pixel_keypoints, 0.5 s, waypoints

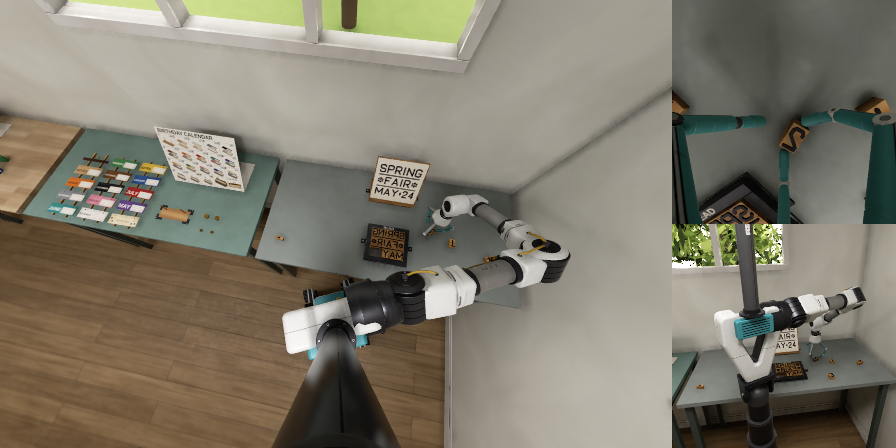R 492 28 1186, 1 36 93, 20 91 -36, 54, tips 0 -34 177, 29 17 178, -29 17 178. Base. Camera 1121, -1 -36 -93

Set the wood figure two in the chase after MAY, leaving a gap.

R601495503590501499593513507t500508494i492495494m508495494 B500500500
